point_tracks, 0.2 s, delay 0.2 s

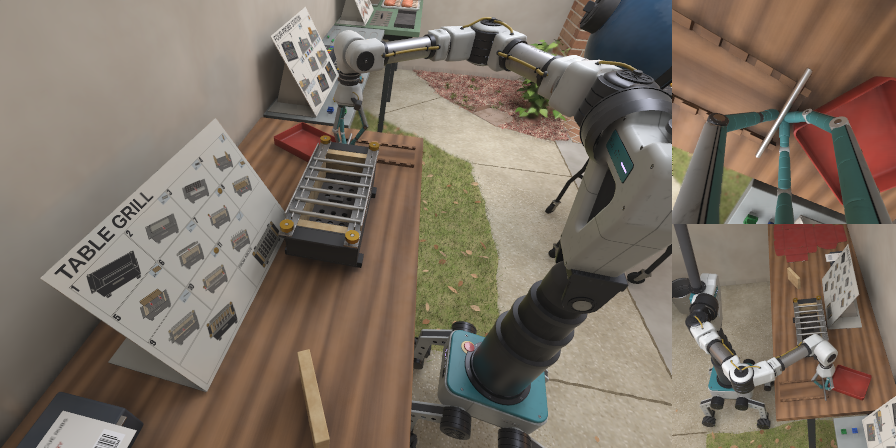R 32 -259 1100, -3 72 69, -98 -17 14, 6, tips 0 -15 199, 5 4 199, -5 4 199. Base. Camera 1462, 3 -71 -70
0: (346.5, 108.9, 1.017)
1: (348.5, 144.5, 1.098)
2: (340.8, 143.4, 1.101)
3: (0.000, -0.015, 0.199)
4: (0.005, 0.004, 0.199)
5: (-0.005, 0.004, 0.199)
base: (0.000, 0.000, 0.000)

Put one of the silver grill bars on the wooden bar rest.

0: (346.5, 108.8, 1.016)
1: (348.9, 144.5, 1.097)
2: (340.4, 143.3, 1.101)
3: (0.000, -0.016, 0.199)
4: (0.007, 0.005, 0.199)
5: (-0.006, 0.005, 0.199)
